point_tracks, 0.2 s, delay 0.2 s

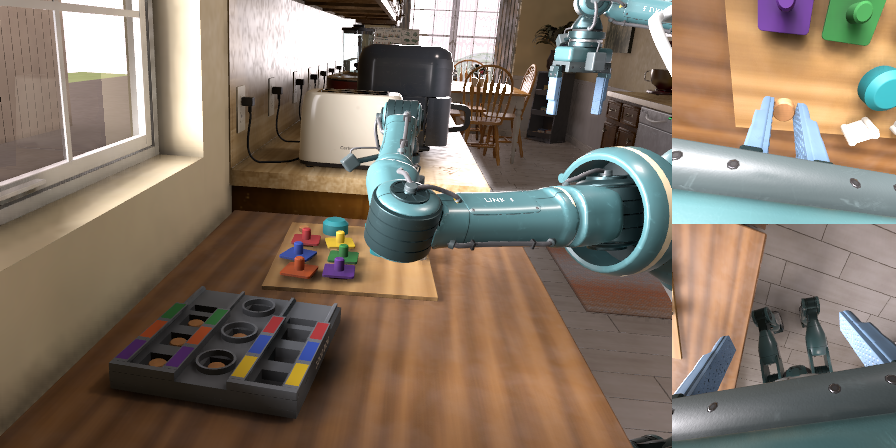R 493 -238 1226, -4 95 30, 92 -8 39, 110. L 102 24 1048, -4 95 30, 20 -29 94, 22. Base. Camera 416, 4 -95 -30
0: (583.6, 46.9, 1.190)
1: (549.4, 107.6, 1.201)
2: (597.4, 107.3, 1.251)
10: (397.4, 170.1, 1.011)
11: (393.9, 233.1, 1.067)
12: (391.2, 240.4, 1.028)
base: (0.000, 0.000, 0.000)

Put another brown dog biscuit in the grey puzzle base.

0: (583.5, 46.9, 1.190)
1: (549.3, 107.6, 1.201)
2: (597.3, 107.3, 1.251)
10: (353.2, 176.4, 0.945)
11: (351.8, 243.6, 0.999)
12: (347.5, 251.3, 0.963)
